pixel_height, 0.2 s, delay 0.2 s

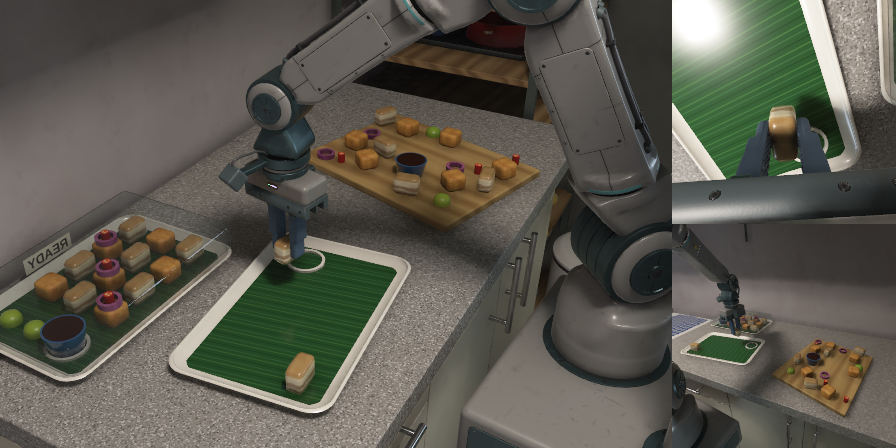R -68 597 892, 1 100 1, -77 -1 64, 23. Camera 682, 0 53 85, 100 0 0

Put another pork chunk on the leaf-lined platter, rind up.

R245287077500476500498
